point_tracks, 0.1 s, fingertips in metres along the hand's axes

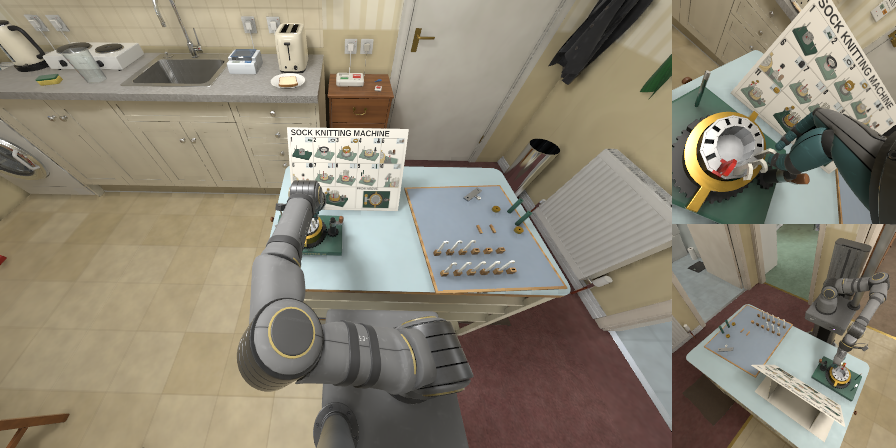R -61 -32 720, 1 63 78, 16 -77 62, 2, tips 13 28 105, 13 50 106, 5 36 61. Base. Camera 698, 0 -59 -81
0: (312.6, 184.7, 0.626)
1: (315.2, 215.6, 0.713)
2: (316.6, 210.6, 0.727)
3 thumb: (0.013, 0.028, 0.105)
4 index: (0.013, 0.050, 0.106)
5 middle: (0.005, 0.036, 0.061)
base: (0.000, 0.000, 0.000)

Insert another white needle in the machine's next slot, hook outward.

0: (322.7, 178.4, 0.616)
1: (324.2, 210.5, 0.703)
2: (325.4, 205.5, 0.716)
3 thumb: (0.013, 0.029, 0.105)
5 middle: (0.005, 0.036, 0.062)
